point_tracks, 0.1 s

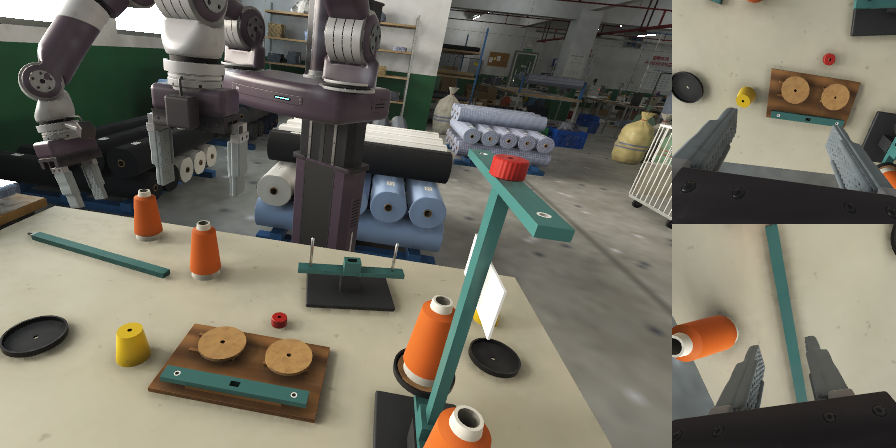R -512 -55 765, 15 92 35, -30 38 -87, 44. L -187 -61 513, -10 90 42, 98 16 -11, 94. Base. Camera 460, 10 -90 -42
0: (63.3, 138.1, 0.723)
1: (100.4, 191.7, 0.793)
2: (72.7, 201.7, 0.737)
10: (195.1, 87.4, 0.463)
11: (239.4, 185.1, 0.507)
12: (161.6, 173.0, 0.519)
base: (0.000, 0.000, 0.000)

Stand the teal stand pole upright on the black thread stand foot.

0: (67.8, 164.4, 0.742)
1: (103.3, 214.6, 0.812)
2: (76.5, 225.9, 0.756)
10: (195.4, 87.5, 0.462)
11: (239.7, 185.2, 0.507)
12: (161.9, 173.2, 0.519)
